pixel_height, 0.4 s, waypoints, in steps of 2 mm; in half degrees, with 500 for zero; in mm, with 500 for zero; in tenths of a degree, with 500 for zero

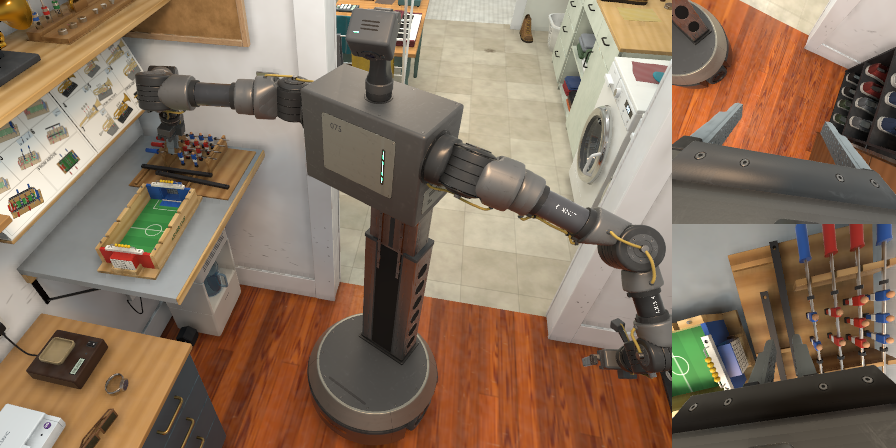R -607 982 1422, -19 98 8, 21 -4 98, 24. L 717 1171 655, 12 90 42, 99 -9 -10, 110. Base. Camera 2074, -1 70 72, 100 2 0

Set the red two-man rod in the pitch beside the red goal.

R180136540491503479500 L609362451 B500500500
